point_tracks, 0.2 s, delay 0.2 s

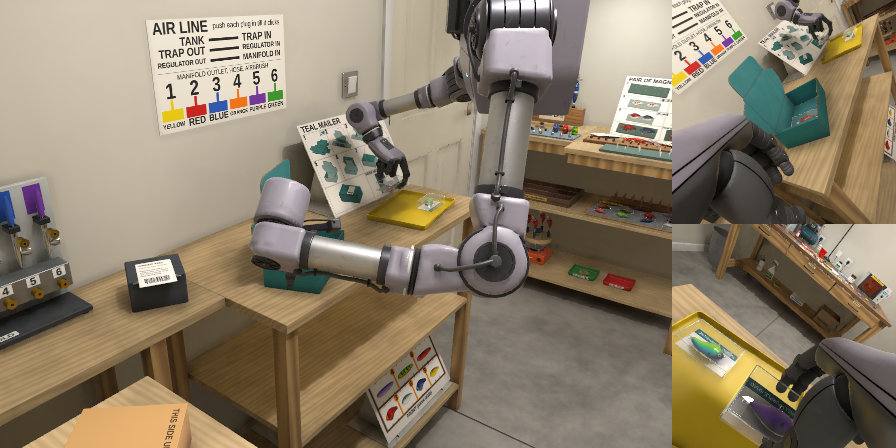R 169 -128 1714, 0 92 39, 84 21 -51, 50, tips 15 13 124, 23 79 125, 5 79 125, -12 42 56, -28 39 52. L -87 88 1039, -2 86 51, 17 50 -85, 31, tips 15 -23 125, 23 -70 126, 5 -70 125, -11 -40 66, -27 -38 59. Base. Camera 638, 0 -93 -38
0: (392.2, 142.2, 1.667)
1: (380.6, 178.8, 1.732)
2: (401.2, 182.8, 1.696)
3: (0.015, 0.013, 0.124)
4: (0.023, 0.079, 0.125)
5: (0.005, 0.079, 0.125)
6: (-0.012, 0.042, 0.056)
7: (-0.028, 0.039, 0.052)
10: (286.5, 213.9, 0.979)
11: (289.3, 278.9, 1.018)
12: (286.6, 262.8, 1.061)
13: (0.015, -0.023, 0.125)
14: (0.023, -0.070, 0.126)
15: (0.005, -0.070, 0.125)
16: (-0.011, -0.040, 0.066)
17: (-0.027, -0.038, 0.059)
base: (0.000, 0.000, 0.000)

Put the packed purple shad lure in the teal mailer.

0: (377.9, 144.8, 1.608)
1: (371.4, 182.4, 1.676)
2: (382.7, 187.4, 1.632)
3: (0.017, 0.038, 0.120)
4: (0.022, 0.067, 0.123)
5: (0.005, 0.067, 0.122)
7: (-0.027, 0.039, 0.052)
10: (286.4, 213.9, 0.979)
11: (289.3, 278.9, 1.017)
12: (286.6, 262.8, 1.061)
14: (0.022, -0.070, 0.126)
